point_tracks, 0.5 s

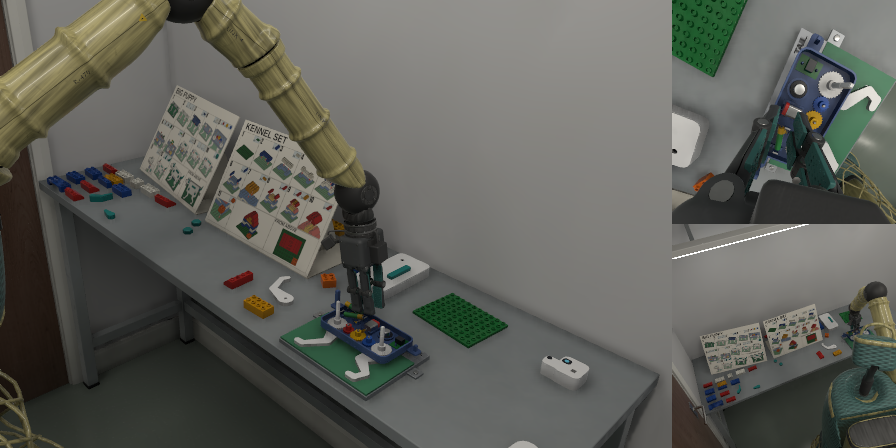R 64 155 1311, 11 94 32, -61 32 -73, 22. Base. Camera 781, 3 -90 -43
0: (361.3, 244.6, 1.272)
1: (372.7, 295.9, 1.326)
2: (360.9, 304.2, 1.296)
base: (0.000, 0.000, 0.000)

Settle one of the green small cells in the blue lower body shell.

0: (353.0, 246.8, 1.282)
1: (371.9, 297.7, 1.327)
2: (363.2, 306.0, 1.297)
